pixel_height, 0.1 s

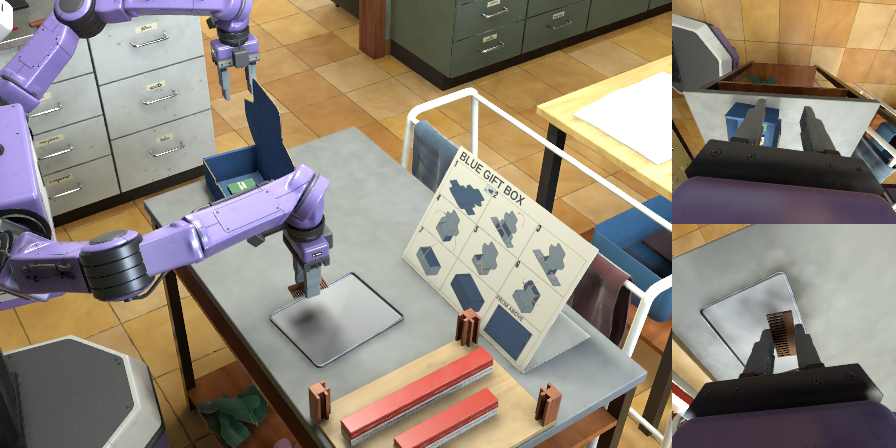R -66 1069 1137, 0 100 0, -44 0 90, 31. L -230 975 1669, 0 100 -2, 91 1 42, 49. Base. Camera 1140, -1 63 77, 100 1 0

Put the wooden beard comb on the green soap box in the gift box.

R288253088500501500498 L238089165 B500500500
